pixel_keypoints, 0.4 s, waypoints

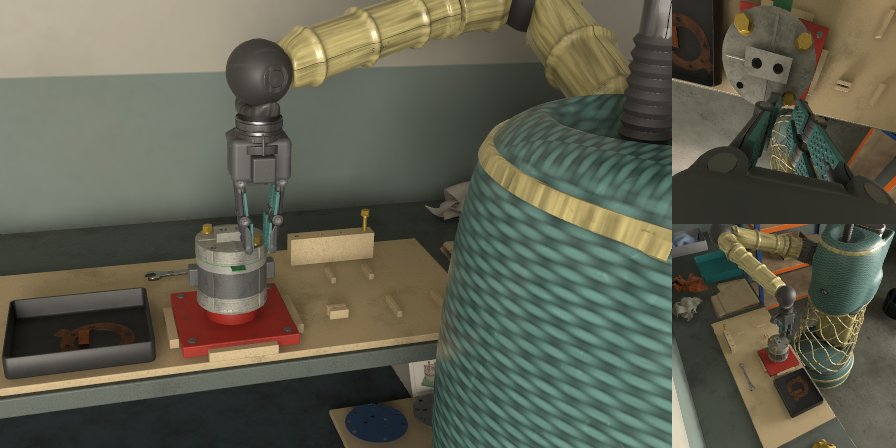R -109 16 1152, -4 92 38, 97 -5 24, 19. Base. Camera 642, 3 -92 -38

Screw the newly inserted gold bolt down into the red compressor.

R433392509424518499440505518 B500500500
